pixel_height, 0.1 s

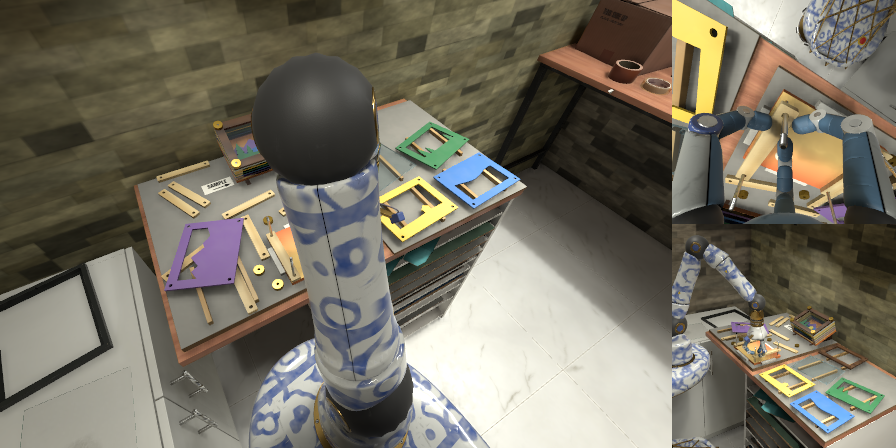R 47 604 472, 3 100 4, -86 4 -50, 23, tips 0 -23 133, 15 10 132, -15 10 131. Base. Camera 663, 0 77 64, 100 0 0

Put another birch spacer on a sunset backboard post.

R355238041500500500485t500503498i499498499m500498499
